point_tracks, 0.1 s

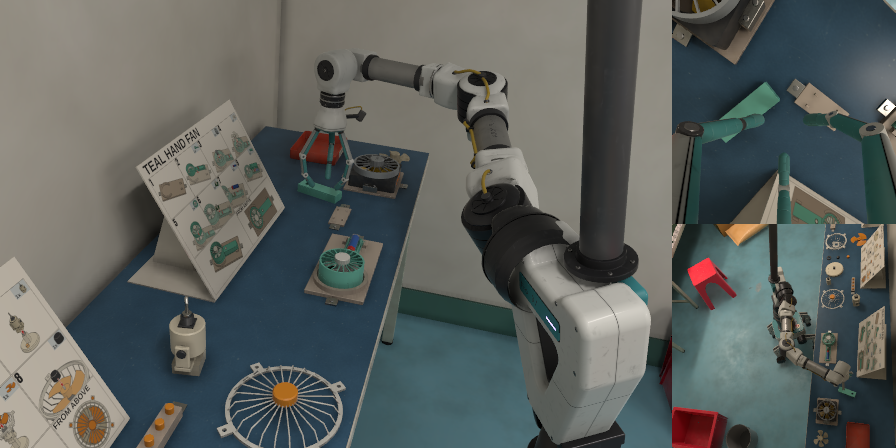R -26 -108 1588, -8 87 48, -12 47 -87, 57, tips 0 -35 200, 30 17 199, -31 18 199. Base. Camera 760, 8 -87 -49
0: (328.4, 136.1, 1.530)
1: (326.9, 174.3, 1.621)
2: (322.7, 187.0, 1.554)
3: (0.000, -0.035, 0.200)
4: (0.030, 0.017, 0.199)
5: (-0.031, 0.018, 0.199)
base: (0.000, 0.000, 0.000)

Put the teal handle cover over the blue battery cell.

0: (322.4, 132.5, 1.574)
1: (325.5, 170.2, 1.665)
2: (312.2, 181.0, 1.602)
3: (0.000, -0.036, 0.200)
5: (-0.031, 0.017, 0.199)
